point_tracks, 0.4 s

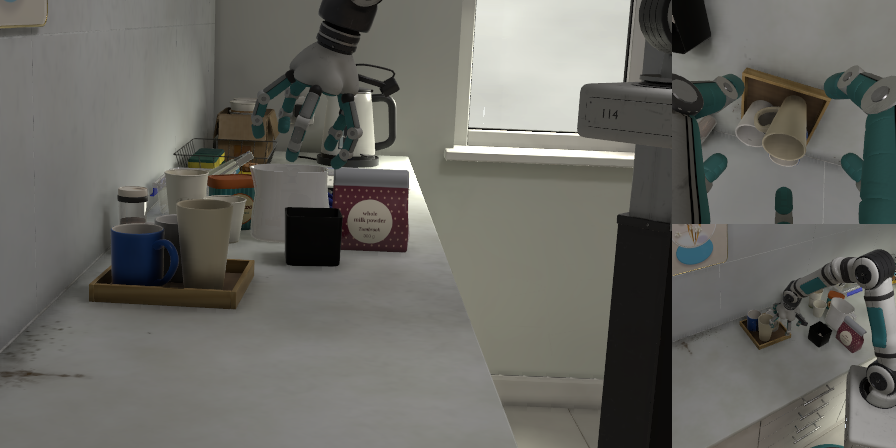R -51 -122 1556, -33 88 34, -67 3 -74, 111, tips 0 -63 146, 60 -20 146, 38 51 147, -37 51 146, -60 -19 147. Camera 429, 4 -98 -20
0: (327.2, 65.0, 1.515)
1: (330.4, 141.7, 1.604)
2: (268.6, 139.3, 1.507)
3: (0.000, -0.063, 0.146)
4: (0.060, -0.020, 0.146)
5: (0.038, 0.051, 0.147)
6: (-0.037, 0.051, 0.146)
7: (-0.060, -0.019, 0.147)

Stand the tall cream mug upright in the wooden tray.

done
